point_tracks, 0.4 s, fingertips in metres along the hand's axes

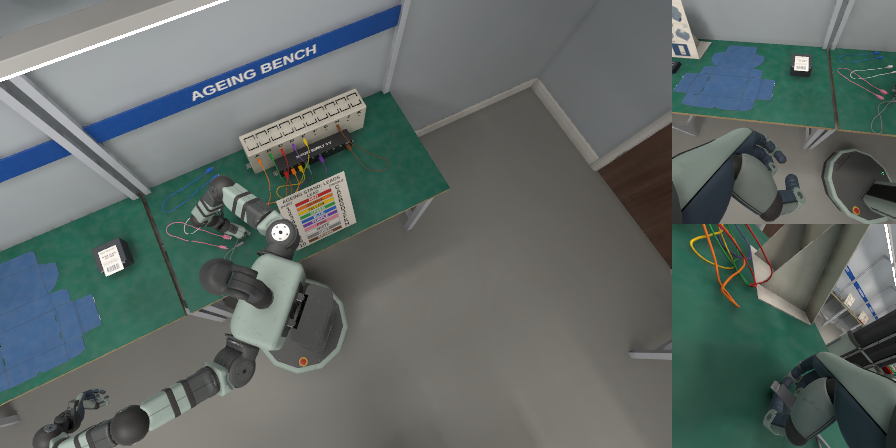R -423 39 1779, -1 23 97, 94 32 -7, 6, tips 15 25 90, 15 51 92, 6 37 53, -8 34 48. L -727 544 1256, 66 0 75, 73 24 -65, 9, tips 14 -24 90, 14 -55 92, 5 -36 62, -9 -34 55. Base. Camera 2523, 2 -30 -95
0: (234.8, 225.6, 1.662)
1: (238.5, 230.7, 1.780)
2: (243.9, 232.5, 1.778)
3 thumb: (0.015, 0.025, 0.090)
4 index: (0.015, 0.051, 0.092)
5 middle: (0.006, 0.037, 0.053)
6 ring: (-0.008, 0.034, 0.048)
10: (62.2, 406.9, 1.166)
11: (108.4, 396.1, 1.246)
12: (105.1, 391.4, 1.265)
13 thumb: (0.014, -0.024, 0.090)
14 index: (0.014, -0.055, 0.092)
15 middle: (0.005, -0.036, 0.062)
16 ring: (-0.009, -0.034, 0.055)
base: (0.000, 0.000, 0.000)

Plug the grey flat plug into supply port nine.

0: (235.3, 220.1, 1.673)
1: (238.6, 224.9, 1.791)
2: (243.0, 224.6, 1.792)
3 thumb: (0.015, 0.031, 0.088)
4 index: (0.016, 0.044, 0.089)
5 middle: (0.006, 0.038, 0.052)
6 ring: (-0.008, 0.036, 0.047)
10: (62.1, 407.1, 1.166)
11: (108.2, 396.4, 1.247)
12: (105.0, 391.6, 1.266)
14 index: (0.014, -0.055, 0.091)
